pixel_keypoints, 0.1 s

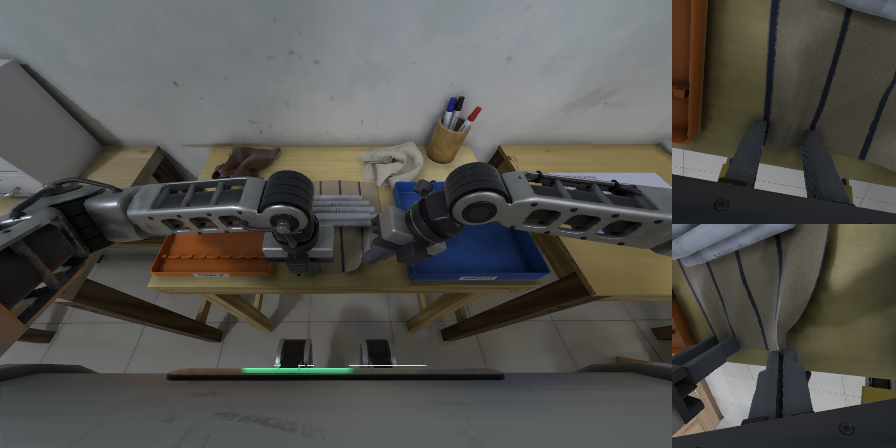R 68 64 429, -50 48 72, 87 28 41, 2. L -59 87 456, 0 55 83, 100 0 -1, 32. Base. Head 0 56. Camera 440, 0 -56 -83

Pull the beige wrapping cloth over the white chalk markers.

R582504500529545497540550503 L462518506481562504458563504 E499499
